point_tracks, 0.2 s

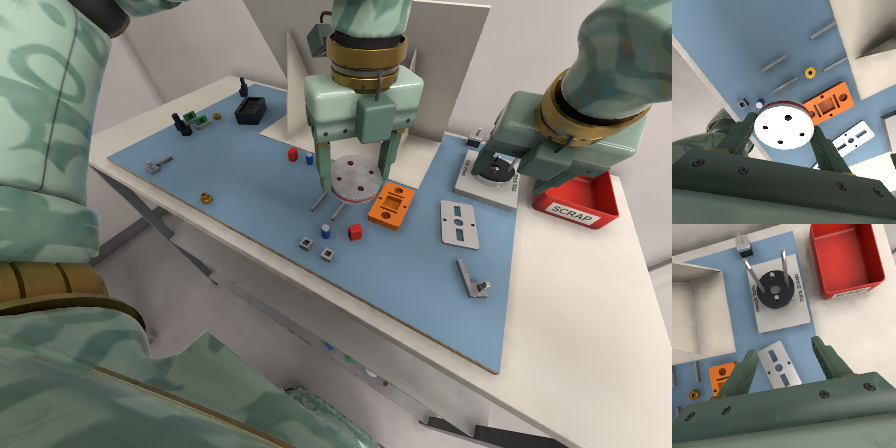R 256 -72 331, 22 25 94, 87 39 -31, 74. L 27 -67 311, 0 62 79, 95 -24 19, 74. Base. Head 30 52. Camera 327, 0 -62 -79
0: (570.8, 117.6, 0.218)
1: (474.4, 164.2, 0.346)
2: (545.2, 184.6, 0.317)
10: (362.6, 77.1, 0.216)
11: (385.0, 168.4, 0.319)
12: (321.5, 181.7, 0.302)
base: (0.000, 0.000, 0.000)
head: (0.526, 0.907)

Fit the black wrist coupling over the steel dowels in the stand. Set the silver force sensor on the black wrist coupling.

0: (570.6, 117.6, 0.219)
1: (474.4, 164.1, 0.346)
2: (545.0, 184.6, 0.317)
10: (363.0, 76.6, 0.217)
11: (381.8, 168.8, 0.319)
12: (325.6, 180.4, 0.303)
base: (0.007, 0.000, 0.000)
